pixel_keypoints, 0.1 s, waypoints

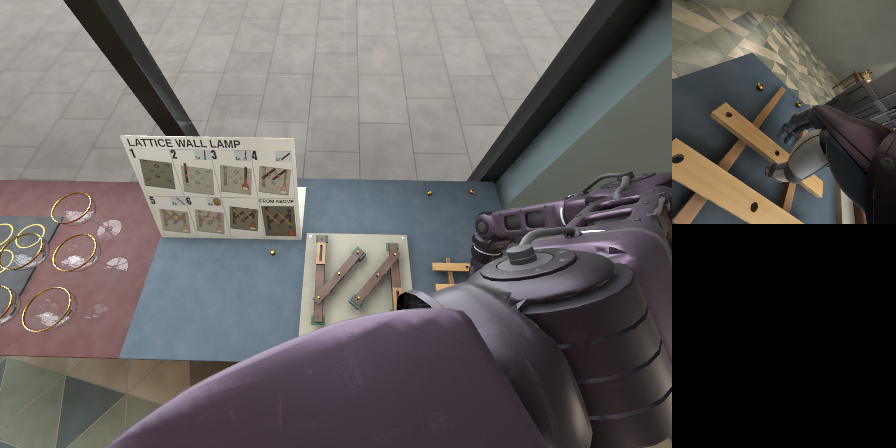R 365 169 719, 0 46 89, -2 89 -46, 36, tips 13 15 105, 20 64 106, 5 64 105, -8 34 55, -18 33 50. Base. Head -22 63. Camera 750, 0 -45 -89

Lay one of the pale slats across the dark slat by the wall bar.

R657576510632577511637613507t500499500m500500500r500500500l500500500 B500499500
